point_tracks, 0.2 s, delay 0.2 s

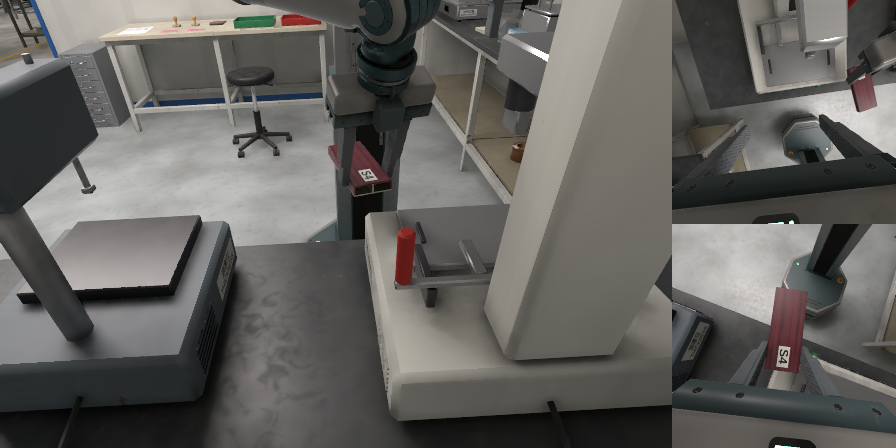R 47 -80 615, -6 57 82, 96 -18 20, 59. L 290 -281 559, 4 81 58, -100 6 -1, 128. Camera 474, -4 -81 -58
0: (376.1, 109.0, 0.517)
1: (340.5, 175.3, 0.607)
2: (388.8, 167.3, 0.623)
10: (565.8, -83.3, 0.489)
11: (488.2, 26.6, 0.558)
12: (592.4, 21.2, 0.559)

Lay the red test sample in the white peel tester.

0: (393.6, 111.0, 0.500)
1: (372.5, 171.7, 0.607)
2: (418.0, 177.2, 0.588)
10: (565.5, -83.3, 0.489)
11: (488.1, 26.7, 0.558)
12: (592.2, 21.2, 0.559)
